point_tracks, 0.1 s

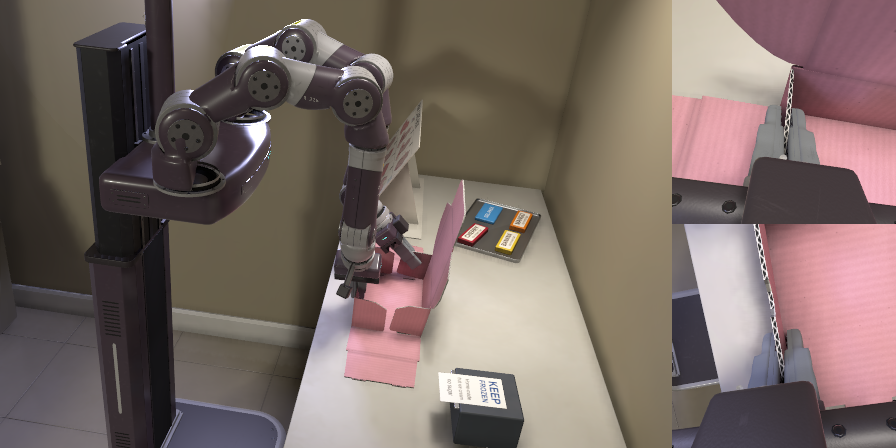R 49 149 1495, 3 61 79, 99 10 -12, 7. L 188 89 1615, 65 72 26, -14 45 -88, 7. Base. Camera 1667, 8 -88 -46
0: (356.9, 259.3, 1.400)
1: (351.1, 289.1, 1.497)
2: (363.3, 290.5, 1.494)
10: (381.7, 224.2, 1.584)
11: (412.9, 262.7, 1.603)
12: (413.4, 257.1, 1.627)
base: (0.000, 0.000, 0.000)

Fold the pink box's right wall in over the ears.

0: (358.2, 259.4, 1.402)
1: (354.7, 289.3, 1.498)
2: (363.6, 290.3, 1.496)
10: (381.0, 224.6, 1.584)
11: (411.4, 263.1, 1.606)
12: (411.9, 258.9, 1.623)
